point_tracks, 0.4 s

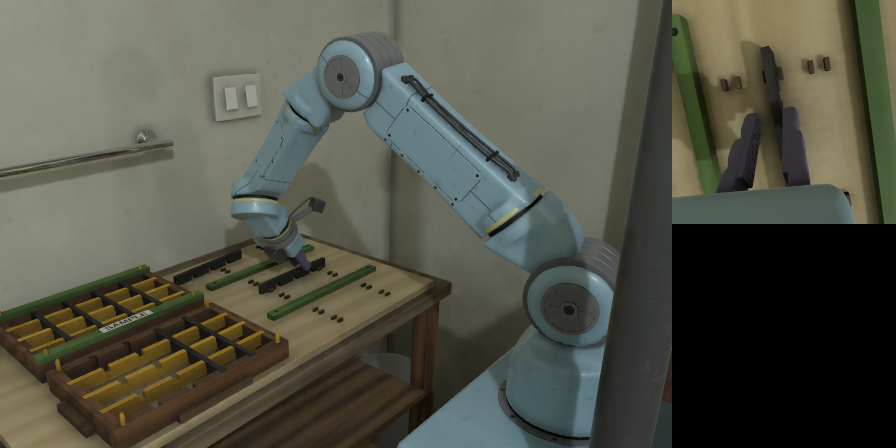R -65 78 1154, 40 62 68, 74 22 -63, 21. Base. Camera 500, -1 -94 -33
0: (273.7, 224.9, 1.073)
1: (294.8, 259.7, 1.167)
2: (309.5, 265.0, 1.141)
base: (0.000, 0.000, 0.000)

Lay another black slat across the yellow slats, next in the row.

0: (273.3, 230.8, 1.078)
1: (294.4, 265.0, 1.172)
2: (308.9, 270.4, 1.147)
